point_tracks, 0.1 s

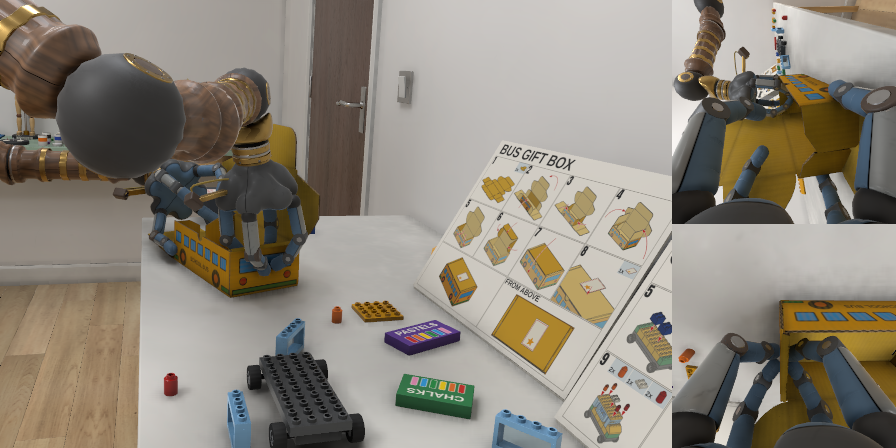R -115 66 1089, 8 92 39, 14 -40 91, 12, tips 0 -19 173, 14 1 171, 1 13 172, -17 -3 172. L -251 -25 1234, 59 35 -73, -63 76 -14, 120, tips 0 92 178, 47 0 176, 0 -47 176, -103 -12 177. Base. Camera 371, 6 -97 -23
0: (256.6, 195.3, 1.042)
1: (263.7, 266.8, 1.074)
2: (268.3, 258.3, 1.103)
3: (0.000, -0.019, 0.173)
4: (0.014, 0.001, 0.171)
5: (0.001, 0.013, 0.172)
6: (-0.017, -0.003, 0.172)
10: (176.6, 189.6, 1.322)
11: (178.1, 237.8, 1.224)
12: (226.9, 181.7, 1.244)
13: (0.000, 0.092, 0.178)
14: (0.047, 0.000, 0.176)
15: (0.000, -0.047, 0.176)
16: (-0.103, -0.012, 0.177)
base: (0.000, 0.000, 0.000)

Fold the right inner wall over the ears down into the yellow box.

0: (256.3, 195.5, 1.043)
1: (264.2, 265.3, 1.080)
2: (267.0, 259.9, 1.098)
3: (0.000, -0.008, 0.167)
4: (0.008, -0.004, 0.168)
5: (-0.002, -0.002, 0.162)
6: (-0.004, 0.004, 0.164)
10: (176.7, 189.1, 1.319)
11: (178.1, 238.4, 1.223)
12: (227.6, 180.6, 1.242)
13: (0.000, 0.093, 0.178)
14: (0.050, 0.000, 0.176)
15: (0.000, -0.050, 0.176)
16: (-0.104, -0.011, 0.178)
